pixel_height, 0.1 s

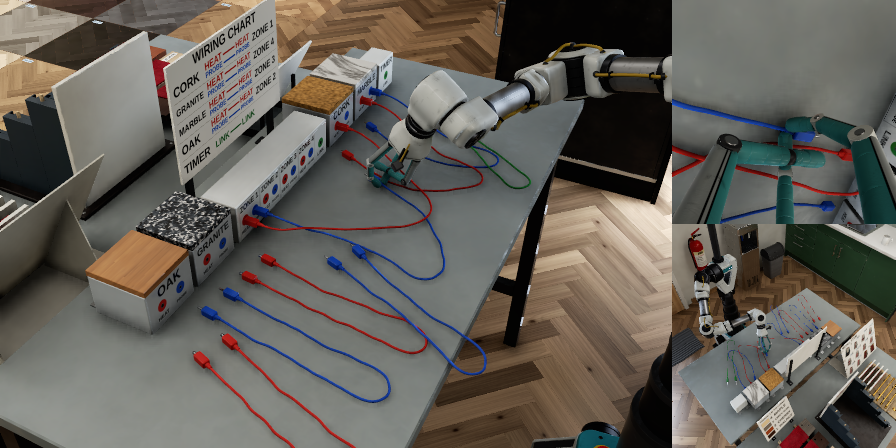R 99 925 1299, -28 89 36, -54 -45 71, 23, tips 0 37 173, 8 4 200, -6 5 200. Base. Camera 936, 0 62 78, 100 0 0

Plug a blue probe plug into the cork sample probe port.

R382171036500498500499t500500499i486499495m516498494 B500500500
